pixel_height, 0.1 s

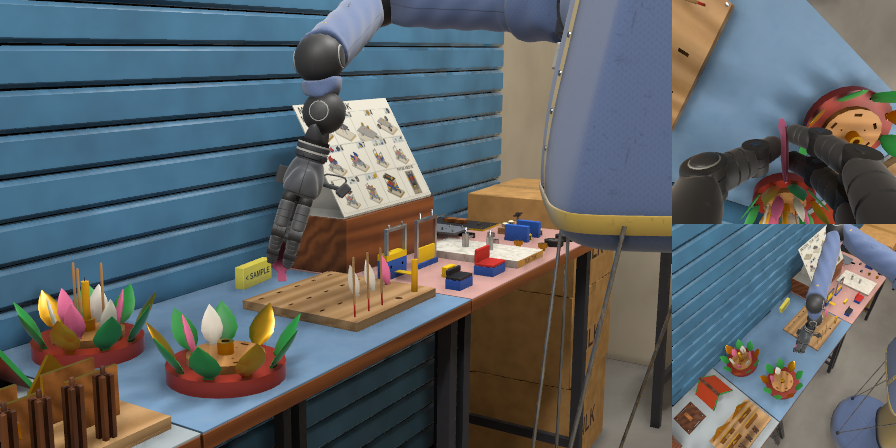R -100 349 1561, -30 95 -7, -2 -8 -100, 1, tips 0 -13 176, 15 11 178, -15 11 178. Base. Camera 503, 0 19 98, 100 1 0

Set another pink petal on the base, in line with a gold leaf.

R271263143501519506499t500513494i500490496m500490496 B500500500
